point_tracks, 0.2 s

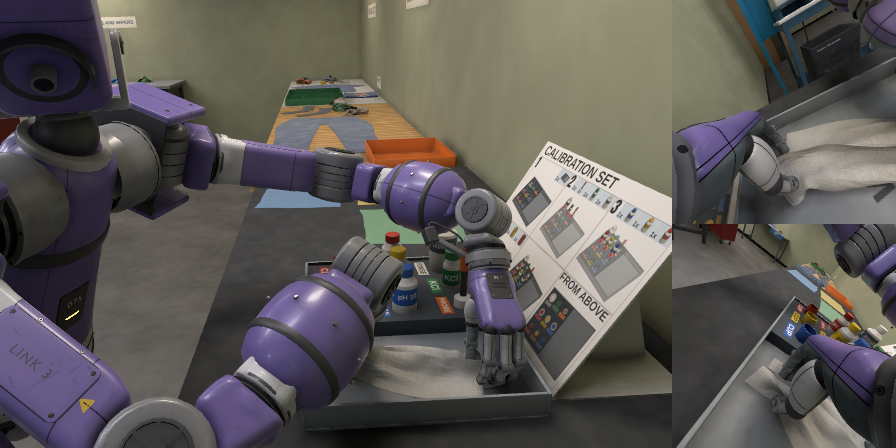R 21 203 757, 3 93 36, -4 -36 93, 26, tips 15 28 123, 21 67 124, 4 70 125, -13 67 122. L 207 204 735, -9 94 34, -15 -35 93, 36, tips 15 -21 125, 21 -72 125, 4 -72 125, -13 -73 122. Base. Camera 480, -3 -93 -36
0: (347.4, 287.5, 0.714)
1: (349.9, 368.2, 0.735)
2: (347.9, 349.7, 0.778)
3: (0.015, 0.028, 0.123)
4: (0.021, 0.067, 0.124)
5: (0.004, 0.070, 0.125)
6: (-0.013, 0.067, 0.122)
10: (493.8, 289.6, 0.694)
11: (470.1, 352.2, 0.761)
12: (485.9, 375.5, 0.709)
13: (0.015, -0.021, 0.125)
14: (0.021, -0.072, 0.125)
15: (0.004, -0.072, 0.125)
16: (-0.013, -0.073, 0.122)
base: (0.000, 0.000, 0.000)

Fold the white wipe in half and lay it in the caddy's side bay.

0: (347.5, 287.4, 0.714)
1: (350.0, 368.3, 0.735)
2: (347.9, 349.3, 0.779)
3: (0.015, 0.026, 0.124)
4: (0.021, 0.067, 0.125)
5: (0.004, 0.068, 0.125)
6: (-0.013, 0.064, 0.122)
10: (494.0, 291.4, 0.694)
11: (469.7, 353.2, 0.761)
12: (486.3, 377.9, 0.707)
14: (0.021, -0.072, 0.126)
15: (0.004, -0.076, 0.126)
